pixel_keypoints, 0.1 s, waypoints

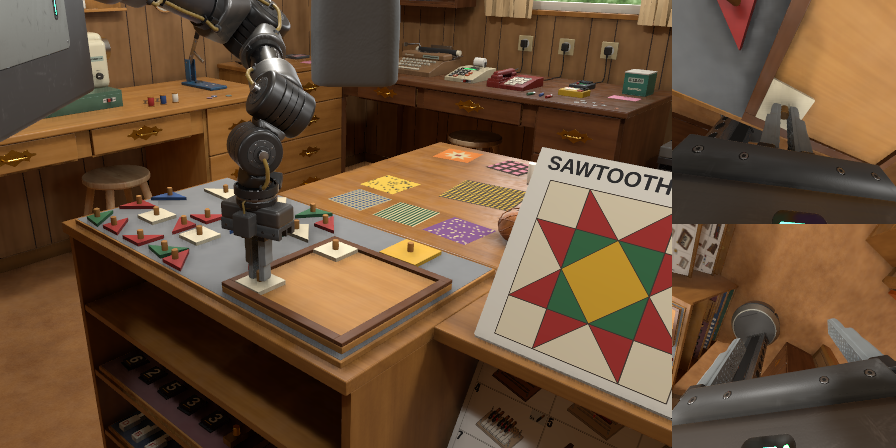R 3 -68 213, 0 93 37, 3 37 -93, 110. L -126 78 1063, -1 93 37, 88 18 -44, 10. Base. Camera 1318, 0 -93 -37

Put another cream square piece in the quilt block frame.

R516032498 L420469500434575498413566503 B500500500
